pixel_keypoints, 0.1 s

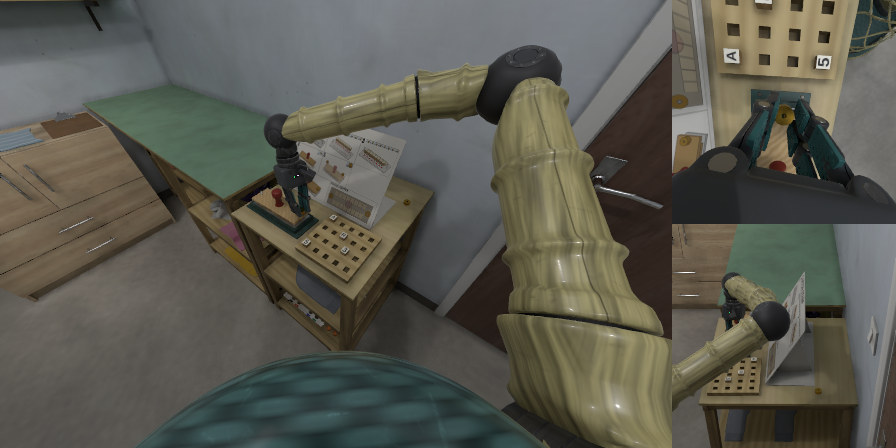R -115 -54 714, 10 78 62, -77 46 -45, 21. Head -5 46. Camera 566, 0 -70 -71

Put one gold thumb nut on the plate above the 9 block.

R454423503466471500459477505
